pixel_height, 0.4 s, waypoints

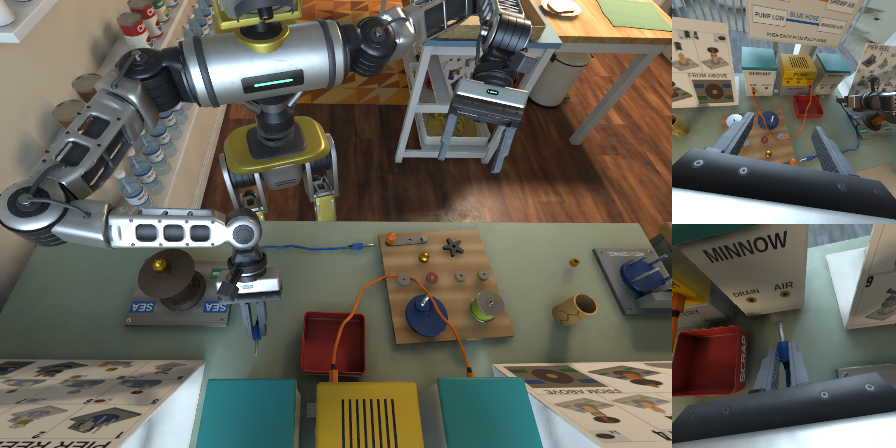R -138 660 177, 5 78 -62, -100 0 -9, 14. L 239 414 400, -25 57 -78, -95 0 31, 80. Base. Camera 742, 2 84 54, 100 -3 0

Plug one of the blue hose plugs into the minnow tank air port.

R249349070500507500486 L469158329500499500500 B500500500
